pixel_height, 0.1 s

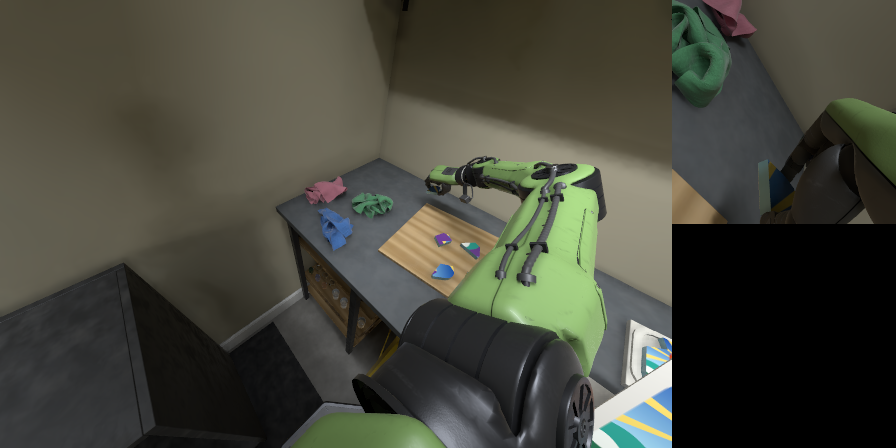R 365 501 680, 16 89 43, -73 -19 66, 17, tips 15 25 124, 15 68 125, 7 45 63, -10 42 56. Base. Head -40 45. Camera 611, 0 71 71, 100 0 0

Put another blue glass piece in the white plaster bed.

R433188110500500500485t500511497i502489498m500500500r500501500 B500500500 E501500
